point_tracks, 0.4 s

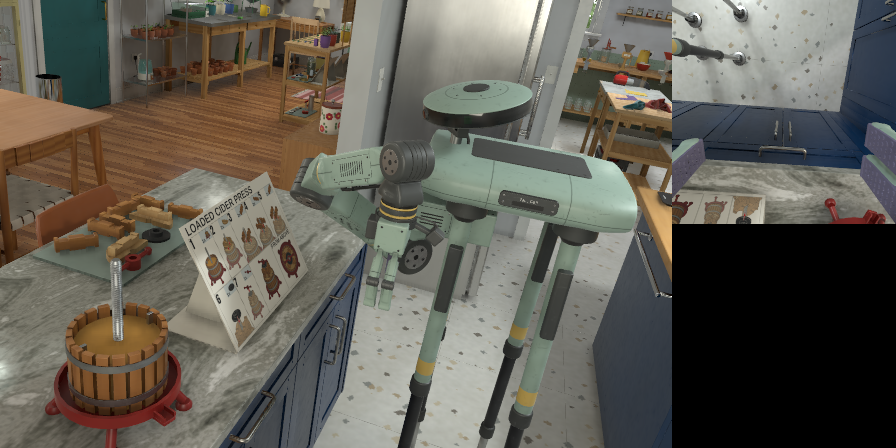R 86 118 1059, -13 90 41, -26 37 -89, 120. Base. Camera 808, 13 -90 -41
0: (393.3, 228.7, 1.010)
1: (389.0, 270.9, 1.122)
2: (374.8, 307.4, 0.997)
base: (0.000, 0.000, 0.000)

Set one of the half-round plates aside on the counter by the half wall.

0: (393.7, 229.0, 1.009)
1: (389.3, 271.1, 1.121)
2: (375.2, 307.7, 0.996)
base: (0.038, -0.048, 0.028)
